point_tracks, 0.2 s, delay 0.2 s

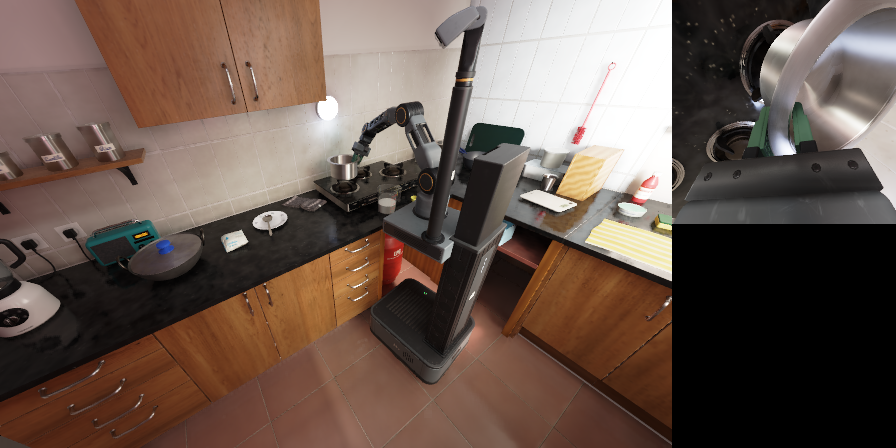R 121 -381 1439, -38 84 40, -88 -19 -43, 22. Base. Camera 1583, -7 -83 -55
0: (363.4, 141.1, 1.391)
1: (357.8, 161.3, 1.448)
2: (352.0, 159.2, 1.430)
base: (0.000, 0.000, 0.000)

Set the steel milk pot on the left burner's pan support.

0: (363.6, 143.4, 1.399)
1: (356.4, 162.9, 1.451)
2: (353.6, 161.8, 1.442)
